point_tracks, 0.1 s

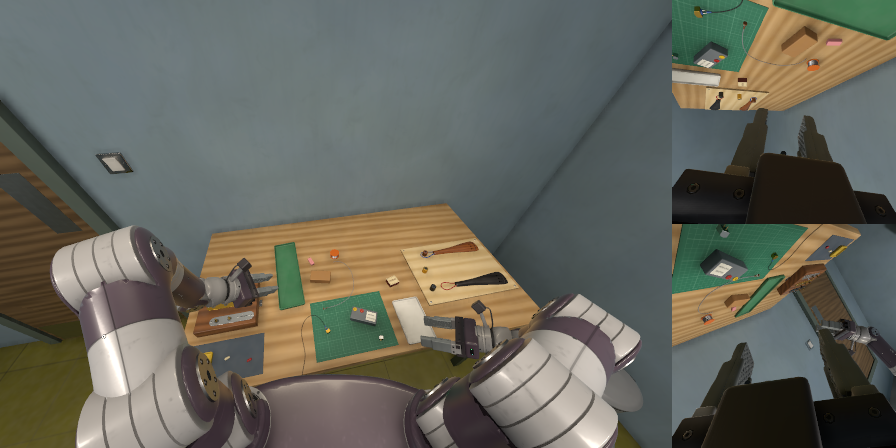R 261 306 642, -87 7 48, -44 32 -84, 70. L -206 187 702, 56 11 82, -51 -73 44, 34. Base. Camera 879, 0 -72 -69
0: (475.2, 337.1, 0.585)
1: (427.4, 319.1, 0.680)
2: (424.4, 341.8, 0.605)
10: (233.3, 287.6, 0.603)
11: (265.8, 275.3, 0.714)
12: (272.4, 290.1, 0.690)
base: (0.000, 0.000, 0.000)

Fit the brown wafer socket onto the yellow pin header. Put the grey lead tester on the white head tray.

0: (470.1, 330.2, 0.587)
1: (424.2, 319.0, 0.685)
2: (419.5, 334.8, 0.607)
10: (238.2, 281.4, 0.613)
11: (272.6, 274.3, 0.718)
12: (274.9, 291.0, 0.693)
